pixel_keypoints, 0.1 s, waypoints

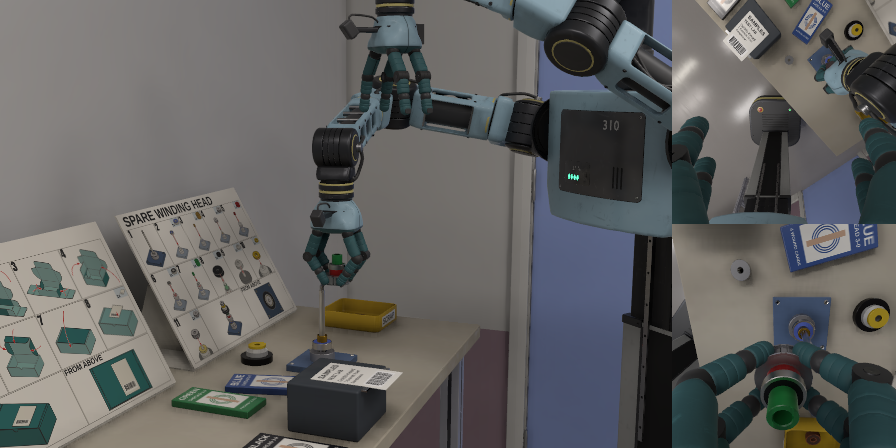R 1 90 1461, 1 99 16, -93 -6 37, 13, tips 20 -15 129, 19 14 130, -19 15 129, -19 -15 130. L 90 -185 1321, 1 99 17, -43 -15 89, 112, tips 19 66 131, 19 -66 131, -19 -66 131, -19 66 131. Base. Camera 498, -1 -99 -17

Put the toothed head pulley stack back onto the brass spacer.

R484465509491569510480567507t499508497i500486494m500486494r500515494 L557203500537320500579322500 B500500500
